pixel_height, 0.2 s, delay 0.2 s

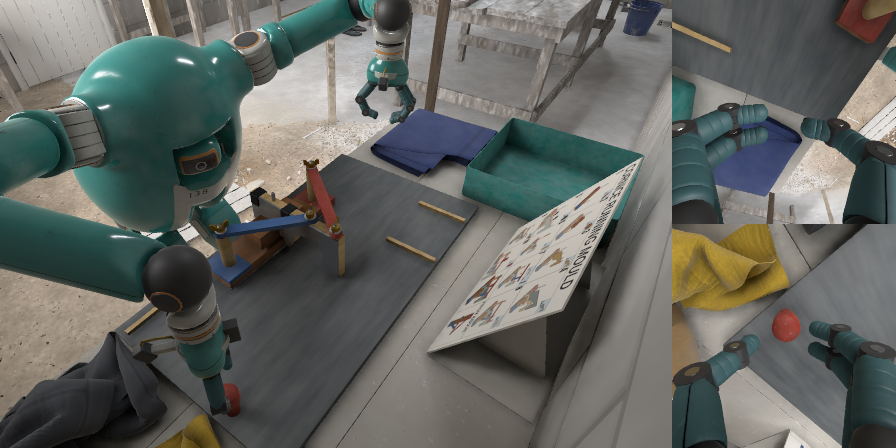R -178 582 295, 0 100 -1, -31 1 95, 48, tips 0 -33 145, 12 32 146, -12 32 146. L 104 482 889, -1 100 -1, -96 -1 28, 28, tips 0 24 129, 12 -22 131, -12 -22 131. Base. Camera 686, -1 67 74, 100 2 0

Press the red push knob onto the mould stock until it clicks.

R225390078500500500499t500500500i500500500m500500500 L383119204500500500501t500500500i500500500m500500500 B500500500
